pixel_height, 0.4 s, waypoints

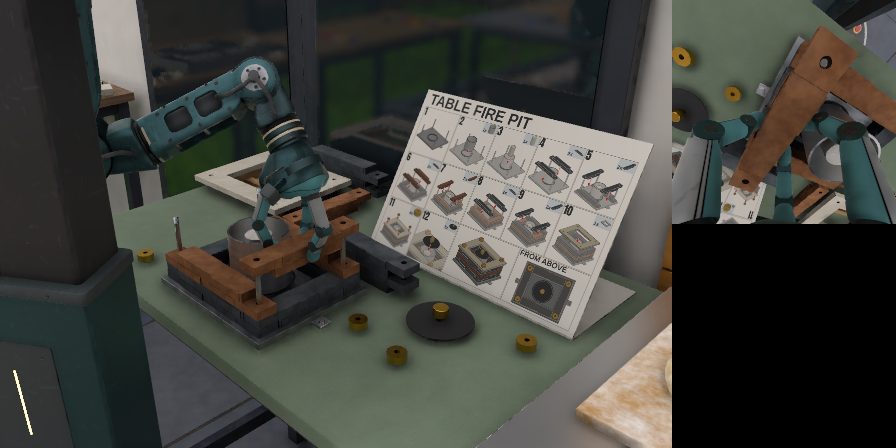R -66 484 929, 0 100 0, -68 0 73, 42, tips 0 -34 152, 24 14 151, -24 14 152. Base. Camera 603, -1 44 90, 100 2 0

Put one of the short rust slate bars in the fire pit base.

R296246114500500501485t500516494i496489497m505488497 B500500500
